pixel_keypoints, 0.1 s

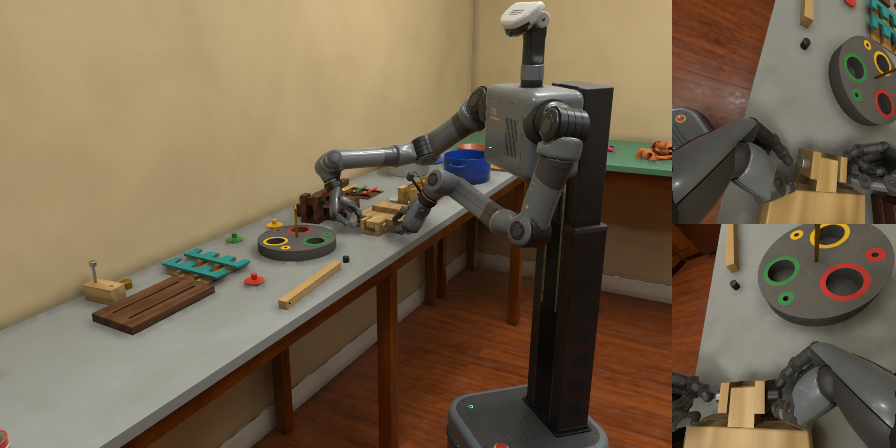R 74 -11 2182, 83 56 5, -54 81 -24, 5, tips 16 31 123, 25 62 124, 6 44 65, -13 42 58. L 194 -3 2113, -49 19 85, 20 -93 32, 4, tips 17 -32 123, 25 -61 125, 6 -44 75, -13 -40 66. Base. Camera 712, -4 -95 -31

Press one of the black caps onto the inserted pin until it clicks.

R492464500522491500519496501t500499500i500500500m500500501r500500500 L579487500558490501557504499t500499500i500500500m500500500r500500500 B500500500
